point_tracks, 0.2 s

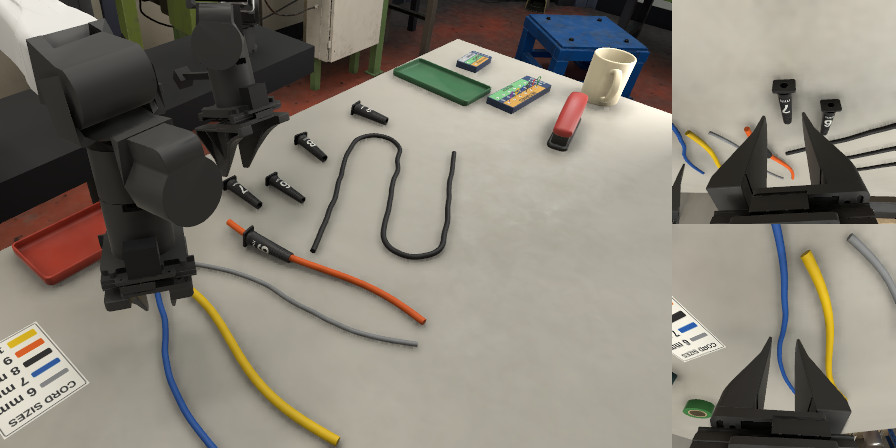R -192 80 585, 1 88 47, 95 -16 26, 25. L -148 -87 783, 17 91 38, 67 -39 64, 37. Camera 497, 6 -76 -64
0: (137.2, 196.2, 0.528)
1: (136.1, 300.4, 0.579)
2: (179.1, 292.4, 0.591)
10: (212.0, 80.0, 0.737)
11: (248.1, 157.3, 0.801)
12: (217.2, 169.9, 0.765)

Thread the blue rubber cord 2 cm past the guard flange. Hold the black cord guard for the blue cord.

0: (139.1, 199.8, 0.530)
1: (137.3, 302.9, 0.581)
2: (180.1, 295.3, 0.593)
10: (212.1, 83.1, 0.739)
11: (248.7, 160.1, 0.802)
12: (217.8, 172.7, 0.765)
